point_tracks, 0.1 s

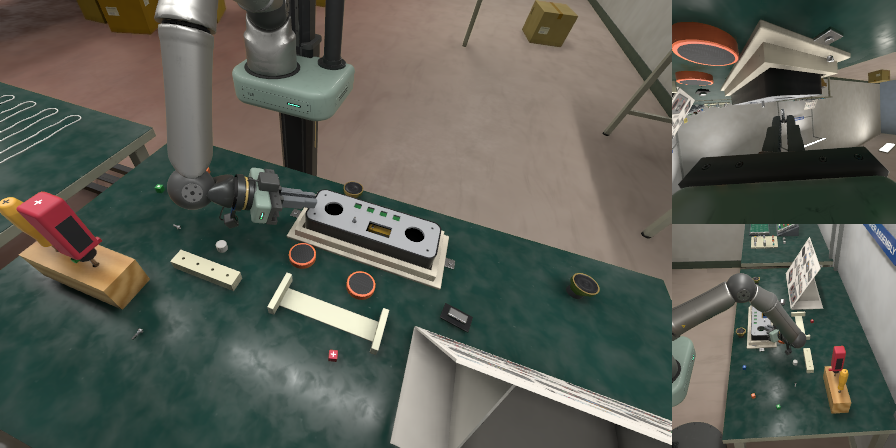R -55 -50 644, 89 6 46, -27 -74 62, 8. Base. Camera 550, 6 -65 -76
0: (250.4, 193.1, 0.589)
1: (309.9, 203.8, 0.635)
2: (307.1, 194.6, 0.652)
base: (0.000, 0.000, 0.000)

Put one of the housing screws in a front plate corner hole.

0: (252.6, 198.8, 0.594)
1: (311.5, 205.6, 0.641)
2: (309.2, 199.0, 0.654)
